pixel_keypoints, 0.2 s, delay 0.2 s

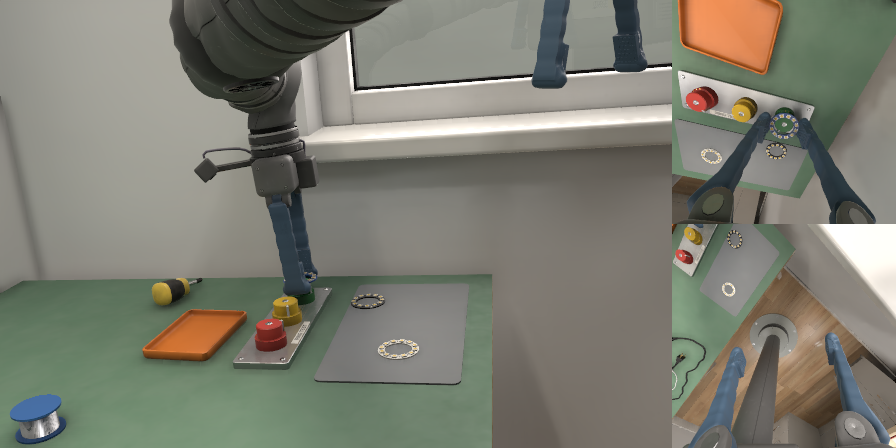R 254 -155 685, 9 96 27, 79 -24 57, 124. L -47 67 900, 16 96 23, 12 -25 96, 43. Camera 344, -9 -96 -27

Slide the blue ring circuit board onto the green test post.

R754107500 L447452503467575498460595508
